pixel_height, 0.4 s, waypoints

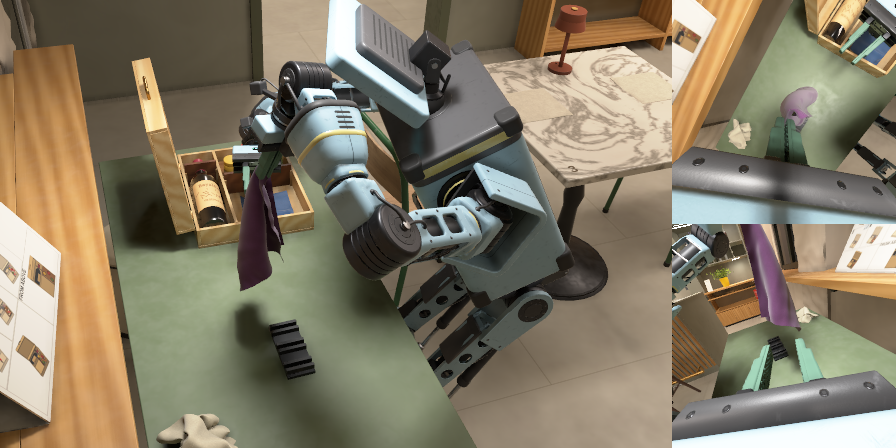R -145 977 1348, 7 17 -98, -100 1 -7, 33. L -107 785 1140, -36 93 6, 76 26 60, 2. Base. Camera 1192, 2 62 78, 100 -3 0

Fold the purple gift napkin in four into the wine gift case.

R255188216 L263170407500497500503 B500500500
